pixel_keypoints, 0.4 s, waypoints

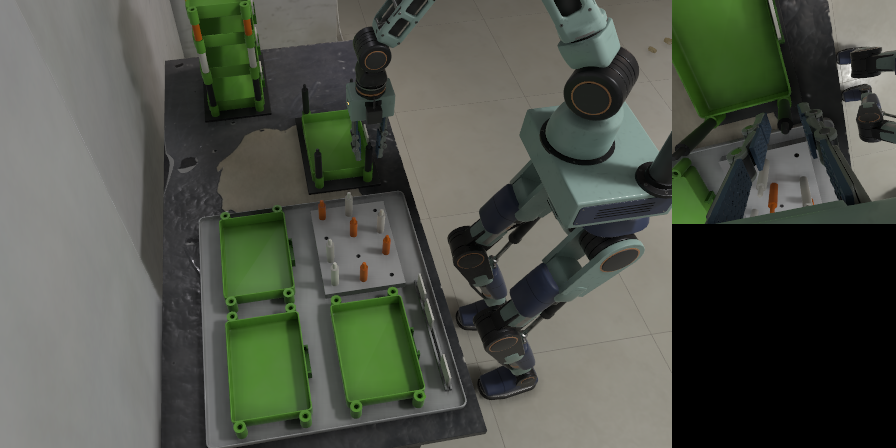R 76 -173 1405, 2 60 80, 99 -15 9, 38. Base. Camera 1128, -1 -60 -80

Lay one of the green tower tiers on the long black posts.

R534319482520381483544376484
